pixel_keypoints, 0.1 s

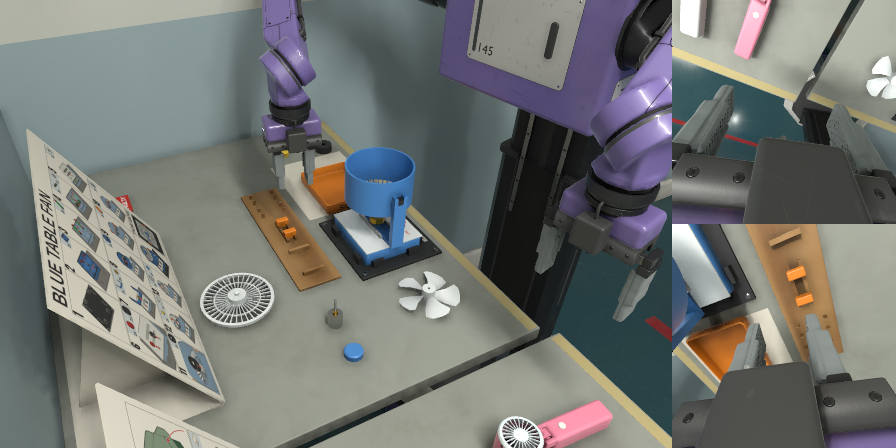R -76 -84 1004, 1 79 61, -96 18 -22, 42. L 298 71 662, 0 79 61, -63 -47 61, 94. Base. Camera 668, 0 -79 -61

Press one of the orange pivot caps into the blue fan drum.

R441372533460450534429462528 L775466500 B500500500
